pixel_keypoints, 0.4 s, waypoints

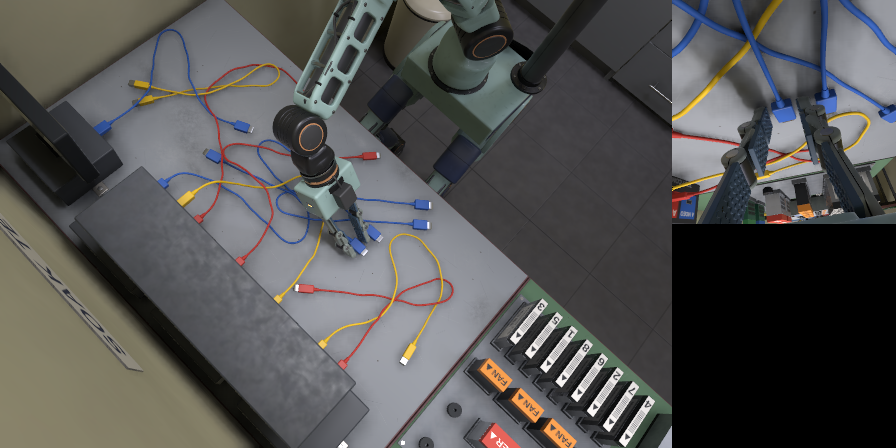R 36 32 995, 33 64 69, 65 -69 32, 30. Base. Camera 1786, 12 -32 -94

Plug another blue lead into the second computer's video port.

R497462501514528507520518497
